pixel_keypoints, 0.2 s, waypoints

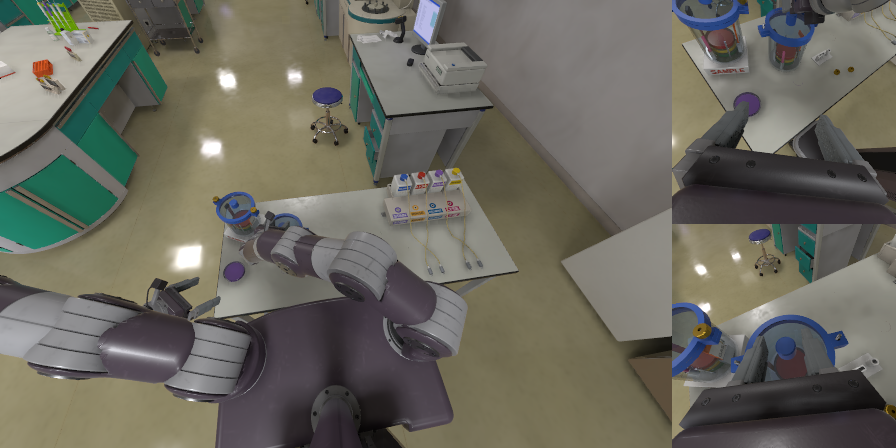R -217 1 906, 15 -37 92, 98 14 -10, 48. L -410 212 728, 43 -16 89, 81 51 -30, 94. Base. Camera 965, 0 -53 -85

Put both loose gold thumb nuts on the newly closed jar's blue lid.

R435515468439498477456498473 L327627500 B500500500
